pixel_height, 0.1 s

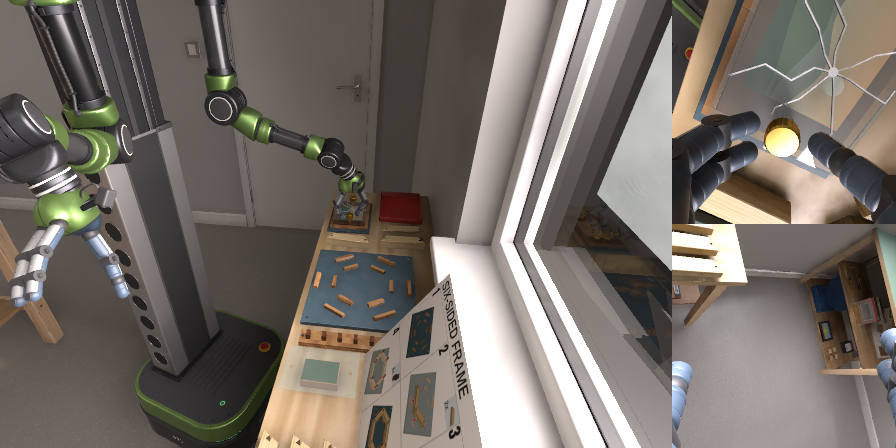R -358 360 397, 28 68 -68, -24 -63 -74, 126, tips 0 -75 146, 12 74 147, -12 74 147. L 50 665 1125, -2 100 0, 97 2 26, 34, tips 0 26 145, 12 -25 147, -12 -25 146. Base. Camera 722, 0 53 85, 100 0 0

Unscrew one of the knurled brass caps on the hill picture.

R079289362i500500500m500500500 L350212057499509498501t500500500i500500500m500500500 B500500500
